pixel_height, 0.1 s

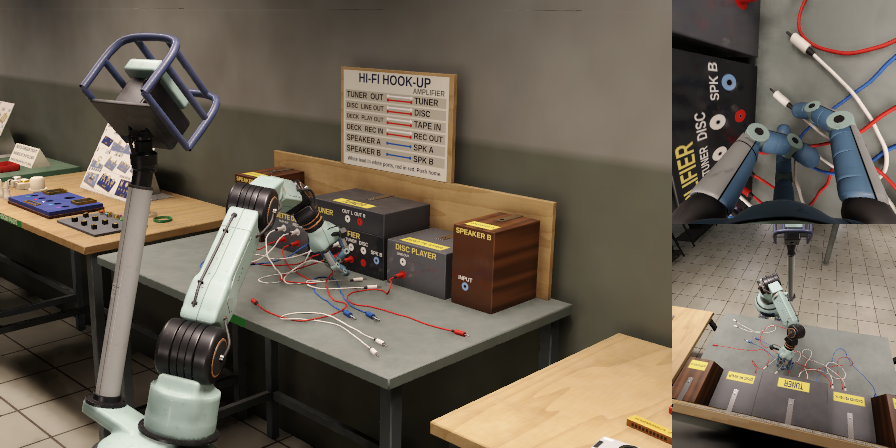R 28 700 2315, 56 82 15, -79 58 -21, 28, tips 0 28 102, 17 9 147, -17 9 146. Base. Camera 745, 0 24 97, 100 0 0

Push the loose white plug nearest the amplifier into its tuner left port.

R350272028500499500499t500500499i500500500m500500500
